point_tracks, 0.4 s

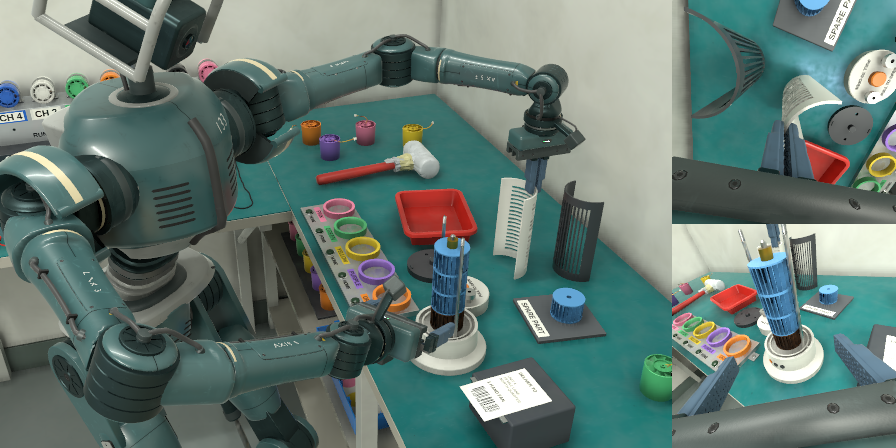R 122 146 1151, 54 -10 84, 83 27 -49, 110. L 385 -74 1433, 2 85 52, -96 16 -23, 4. Base. Camera 871, -2 -86 -52
0: (375.3, 334.0, 1.050)
1: (377.4, 303.0, 1.183)
2: (450.1, 330.7, 1.119)
10: (540.4, 128.4, 1.371)
11: (526.9, 185.9, 1.431)
12: (537.8, 184.1, 1.436)
base: (0.000, 0.000, 0.000)

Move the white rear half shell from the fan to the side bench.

0: (375.3, 334.3, 1.050)
1: (377.4, 303.2, 1.183)
2: (450.1, 330.9, 1.119)
10: (539.8, 132.9, 1.375)
11: (526.5, 190.0, 1.435)
12: (537.4, 188.3, 1.440)
